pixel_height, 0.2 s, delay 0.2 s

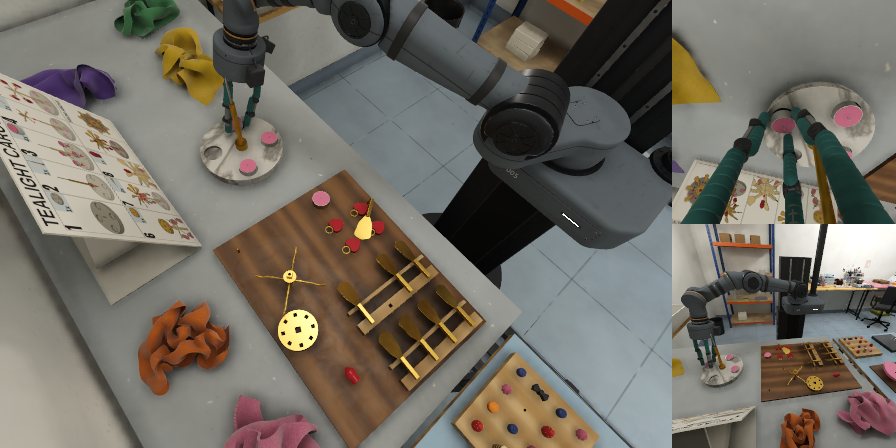R -187 658 605, -19 97 -11, 97 21 12, 46. Base. Camera 700, 7 89 45, 100 -8 0

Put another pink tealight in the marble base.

R236112063500499500504
